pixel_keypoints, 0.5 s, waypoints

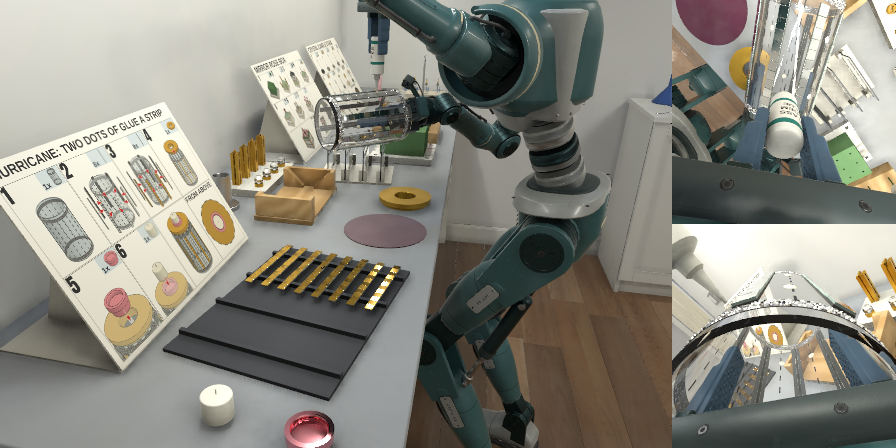R 81 -242 1247, -90 18 -40, -39 10 91, 82. L 92 -384 1193, 0 92 38, -45 -34 83, 29. Base. Camera 459, 0 -92 -40

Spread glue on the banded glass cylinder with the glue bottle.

R578333500548327489522351509 L511146470507233470515235473 B500500500
